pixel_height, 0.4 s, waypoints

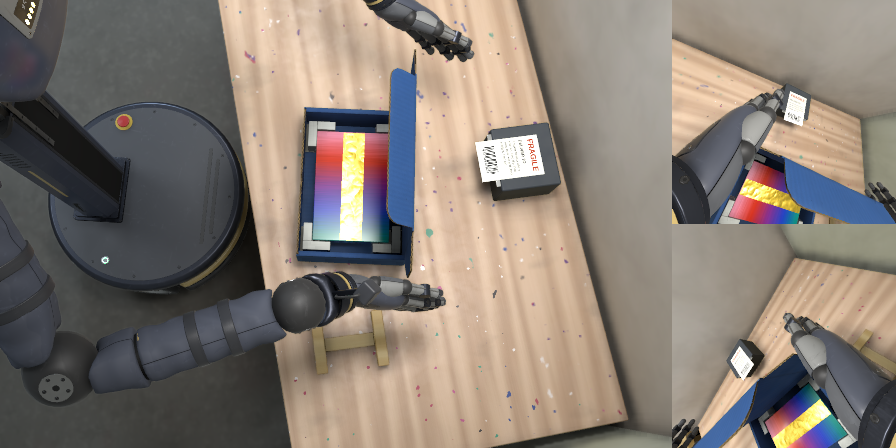R 115 1034 187, 43 40 81, 61 53 -59, 30, tips 56 104 74, 27 144 97, 4 153 102, -17 145 97, -40 123 85. L 148 1013 462, 13 47 -87, -77 -50 -39, 29, tips 55 -104 74, 26 -143 97, 4 -153 102, -18 -145 98, -40 -123 85. Base. Camera 1266, 1 98 21, 100 -1 0

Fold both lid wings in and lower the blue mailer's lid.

R419243235508506505501t500500500i500500500m500500500r500500500l500500500 L433077237484480506499i500500500m500500500r500501501l500501500 B500500500
